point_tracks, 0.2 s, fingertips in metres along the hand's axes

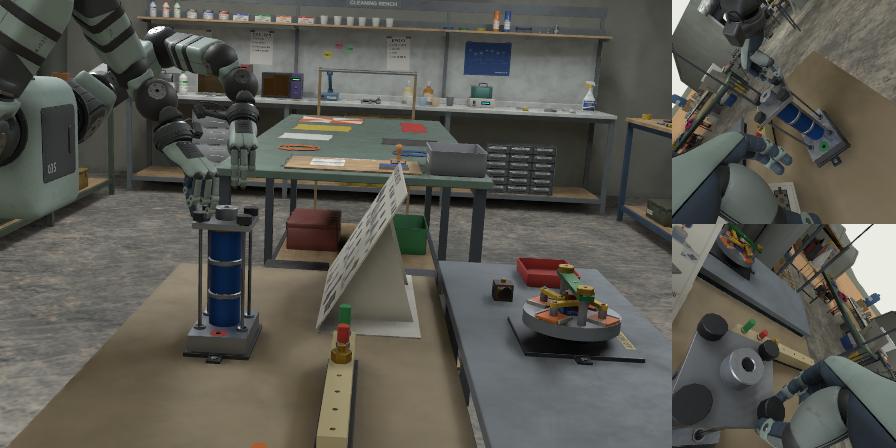R -222 -19 1310, -4 98 21, 76 17 -62, 11, tips 15 23 104, 13 55 105, 5 38 53, -8 36 47. L -192 -86 1557, -4 98 21, -21 -22 95, 52, tips 12 -7 105, 20 -71 105, 5 -71 105, -9 -34 55. Base. Camera 502, 4 -98 -21
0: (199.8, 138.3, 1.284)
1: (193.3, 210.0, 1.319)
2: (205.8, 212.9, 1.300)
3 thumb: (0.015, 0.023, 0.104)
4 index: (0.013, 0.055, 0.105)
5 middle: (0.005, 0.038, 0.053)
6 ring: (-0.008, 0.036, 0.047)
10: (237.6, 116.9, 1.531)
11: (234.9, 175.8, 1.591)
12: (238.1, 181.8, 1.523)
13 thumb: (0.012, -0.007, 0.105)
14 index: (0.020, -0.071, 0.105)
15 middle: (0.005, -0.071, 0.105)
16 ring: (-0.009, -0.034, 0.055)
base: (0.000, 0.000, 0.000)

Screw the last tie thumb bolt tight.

0: (200.1, 138.6, 1.285)
1: (192.2, 210.4, 1.318)
2: (207.2, 213.0, 1.303)
3 thumb: (0.013, 0.022, 0.104)
4 index: (0.014, 0.056, 0.105)
10: (237.6, 116.8, 1.532)
11: (234.9, 175.7, 1.592)
12: (238.2, 181.8, 1.523)
13 thumb: (0.013, -0.007, 0.105)
14 index: (0.020, -0.072, 0.105)
15 middle: (0.005, -0.072, 0.105)
